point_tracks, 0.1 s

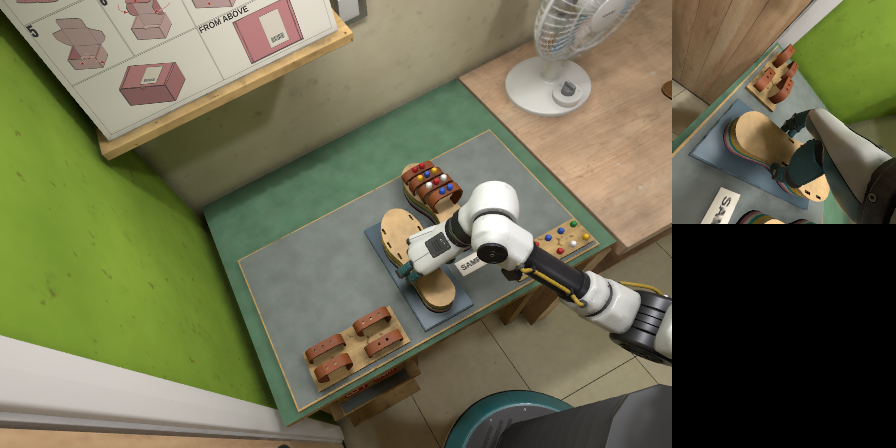R 186 88 856, 9 28 96, -90 44 -4, 53, tips 15 20 124, 23 89 126, 6 89 125, -10 43 55, -22 42 50. Base. Camera 896, -17 -46 -87
0: (433.9, 253.8, 0.741)
1: (441.7, 258.1, 0.857)
2: (410.1, 273.9, 0.854)
3: (0.015, 0.020, 0.124)
4: (0.023, 0.089, 0.126)
5: (0.006, 0.089, 0.125)
6: (-0.010, 0.043, 0.055)
7: (-0.022, 0.042, 0.050)
base: (0.000, 0.000, 0.000)

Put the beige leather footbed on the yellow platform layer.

0: (432.8, 253.1, 0.742)
1: (438.0, 260.1, 0.857)
2: (413.0, 272.8, 0.855)
3: (0.015, 0.033, 0.122)
4: (0.023, 0.085, 0.126)
5: (0.006, 0.079, 0.124)
6: (-0.010, 0.042, 0.056)
7: (-0.021, 0.042, 0.050)
